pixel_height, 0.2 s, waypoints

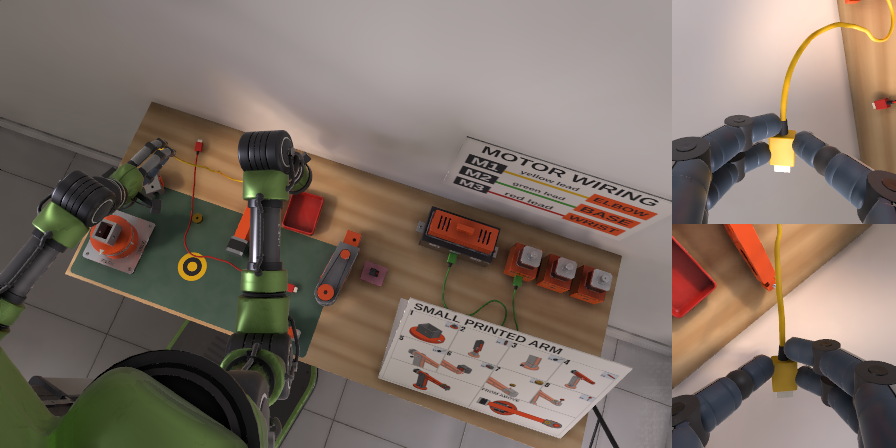R -111 1047 444, -17 83 53, -65 -50 57, 10, tips 0 -15 144, 12 9 146, -12 14 147. L -357 1019 448, 45 46 77, -42 86 -27, 10, tips 0 14 144, 12 -10 146, -12 -15 147. Base. Camera 1285, -1 96 28, 100 1 0

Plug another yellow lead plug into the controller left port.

R288159257503482482490t500510496i500492497m500490496 L162144278509526532490t500491497i500508498m500509497 B500500500
